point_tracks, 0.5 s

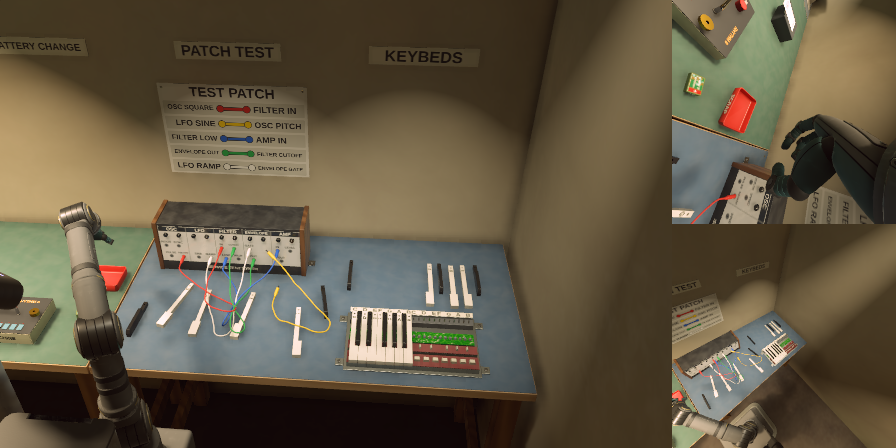R -610 42 1658, 43 42 80, -76 -31 57, 11, tips 13 23 90, 17 56 92, 6 36 62. Base. Camera 1244, 0 -81 -58
0: (71.2, 219.9, 1.562)
1: (109.1, 240.8, 1.649)
2: (102.7, 237.0, 1.667)
3: (0.013, 0.023, 0.090)
4: (0.017, 0.056, 0.092)
5: (0.006, 0.036, 0.062)
base: (0.000, 0.000, 0.000)

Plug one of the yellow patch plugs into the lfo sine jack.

0: (137.8, 205.9, 1.617)
1: (172.5, 232.2, 1.685)
2: (169.3, 227.1, 1.708)
3: (0.014, 0.022, 0.090)
4: (0.014, 0.056, 0.092)
